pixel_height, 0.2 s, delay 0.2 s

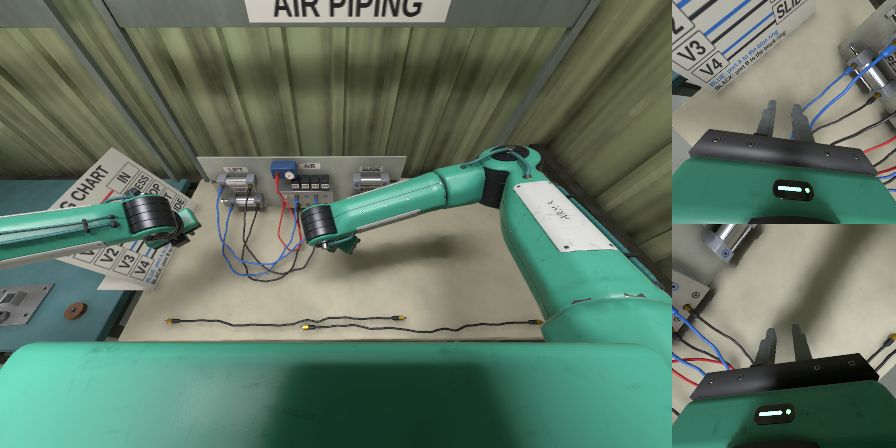R 32 557 357, 31 87 39, 77 0 -63, 24. L -427 525 353, -31 87 39, 77 -1 64, 24. Base. Head 0 53. Camera 691, 0 80 60, 100 0 0

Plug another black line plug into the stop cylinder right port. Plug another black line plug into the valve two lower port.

R365262119499537499500 L173260139499464500500 B500500500
